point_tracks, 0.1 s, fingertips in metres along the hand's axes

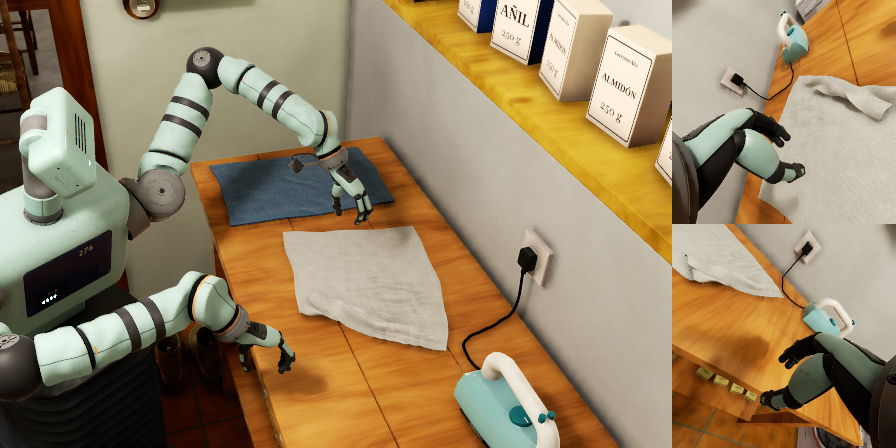R -125 248 1297, -4 81 59, 99 -4 11, 46, tips 13 10 105, 18 69 105, 4 68 105. L 27 -18 1601, -5 79 61, -84 -36 40, 36, tips 13 -15 105, 18 -64 105, 4 -64 105. Camera 1924, 4 -81 -59
0: (262.2, 314.3, 1.227)
1: (244.8, 365.7, 1.294)
2: (282.4, 363.5, 1.301)
3 thumb: (0.013, 0.010, 0.105)
4 index: (0.018, 0.069, 0.105)
5 middle: (0.004, 0.068, 0.105)
10: (350.9, 168.0, 1.528)
11: (336.7, 210.0, 1.612)
12: (358.6, 219.1, 1.589)
13 thumb: (0.013, -0.015, 0.105)
14 index: (0.018, -0.064, 0.105)
15 middle: (0.004, -0.064, 0.105)

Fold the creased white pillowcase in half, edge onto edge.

0: (262.5, 314.5, 1.227)
1: (245.1, 365.9, 1.294)
2: (282.5, 363.7, 1.301)
4 index: (0.018, 0.068, 0.105)
10: (349.5, 185.7, 1.503)
11: (335.5, 222.4, 1.597)
12: (354.1, 235.9, 1.569)
13 thumb: (0.013, -0.015, 0.104)
15 middle: (0.004, -0.063, 0.106)
